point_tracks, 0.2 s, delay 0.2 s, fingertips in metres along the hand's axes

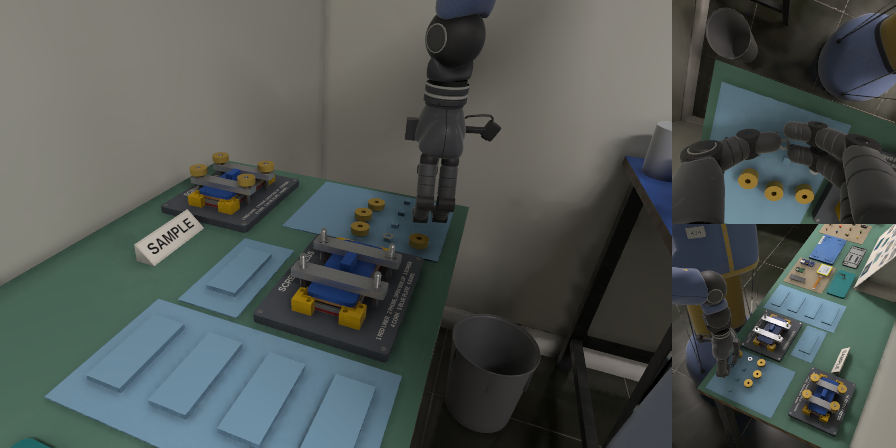R 146 -17 702, -4 87 49, -9 49 -87, 4, tips 0 -15 158, 15 9 159, -15 15 160. Camera 1157, 4 -87 -50
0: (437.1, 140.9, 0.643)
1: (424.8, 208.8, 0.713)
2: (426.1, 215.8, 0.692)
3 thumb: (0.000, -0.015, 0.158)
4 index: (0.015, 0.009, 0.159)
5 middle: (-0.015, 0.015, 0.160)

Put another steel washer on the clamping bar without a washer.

0: (427.0, 137.4, 0.558)
1: (412.9, 215.5, 0.626)
2: (416.6, 222.3, 0.609)
3 thumb: (0.000, -0.013, 0.157)
4 index: (0.015, 0.009, 0.158)
5 middle: (-0.015, 0.012, 0.158)
